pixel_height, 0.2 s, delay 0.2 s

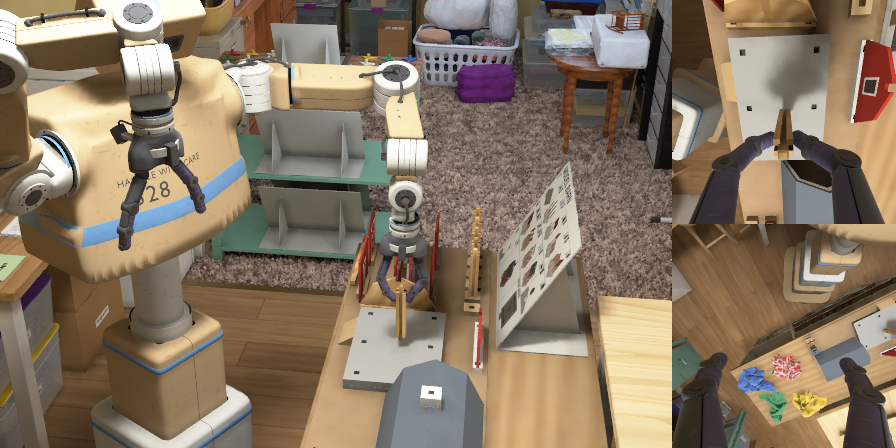R -265 646 1256, 0 100 0, 63 0 77, 126, tips 0 -74 146, 0 74 147. L 119 1023 1647, -2 100 1, 99 2 -15, 14, tips 0 15 145, 0 -15 146. Base. Camera 1181, -1 46 89, 100 1 0

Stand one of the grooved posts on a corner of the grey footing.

R162221535500500500500 L368313158500500501486t500489496i500516494 B500500500
